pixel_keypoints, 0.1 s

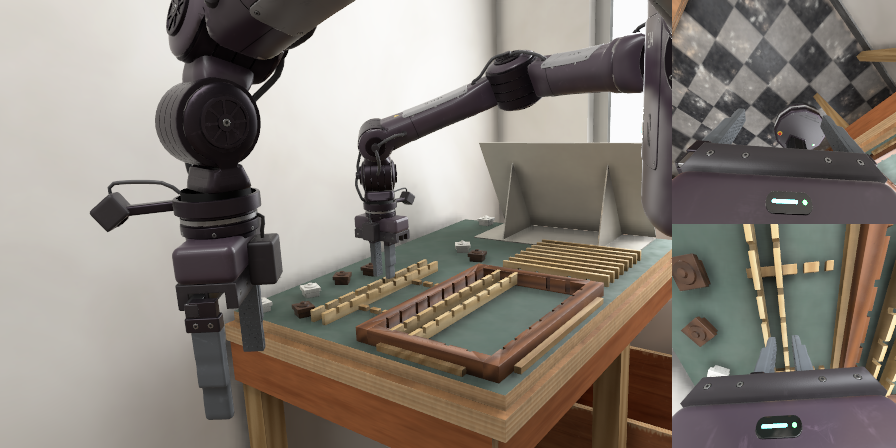R 102 101 1263, 8 97 22, 74 9 -67, 22. L -85 124 511, 8 97 22, 8 -22 97, 110. Base. Camera 462, -8 -97 -22

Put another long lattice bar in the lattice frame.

R544493502 L384511500 B500500500
